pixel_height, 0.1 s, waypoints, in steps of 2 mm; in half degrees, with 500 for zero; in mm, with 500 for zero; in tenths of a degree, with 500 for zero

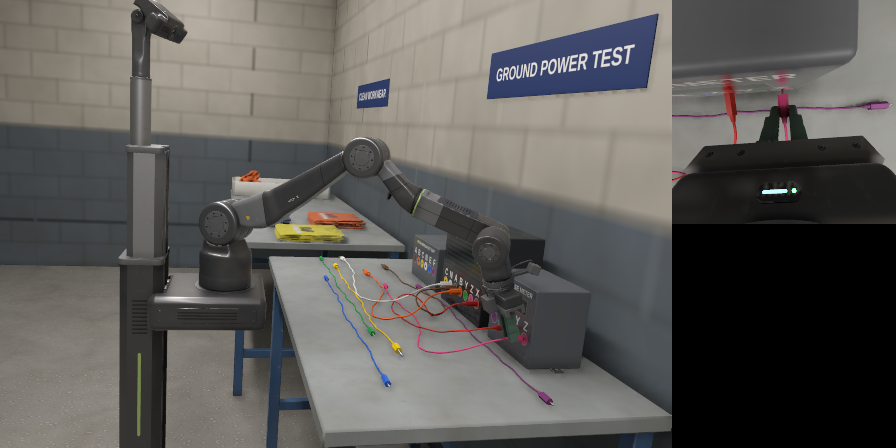R 440 456 1253, 33 94 7, 20 0 -98, 14. Base. Camera 1370, 1 17 99, 100 -7 0

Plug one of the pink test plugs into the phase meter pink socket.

R516334457500501499486 B500500500
